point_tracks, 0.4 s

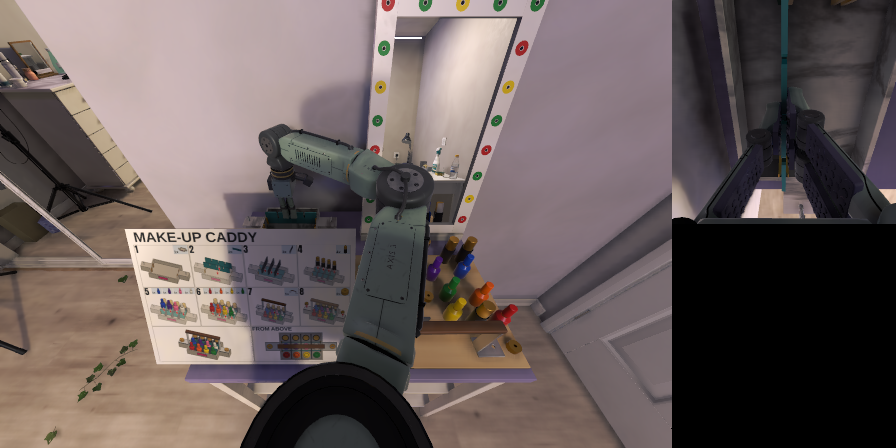R -153 -38 747, -1 72 70, -1 70 -72, 3. Base. Camera 554, 0 -72 -69
0: (283.6, 181.1, 0.663)
1: (289.6, 209.4, 0.755)
2: (288.6, 213.9, 0.739)
base: (0.000, 0.000, 0.000)

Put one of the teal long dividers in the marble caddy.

0: (283.9, 181.4, 0.664)
1: (290.0, 208.2, 0.761)
2: (288.2, 215.7, 0.734)
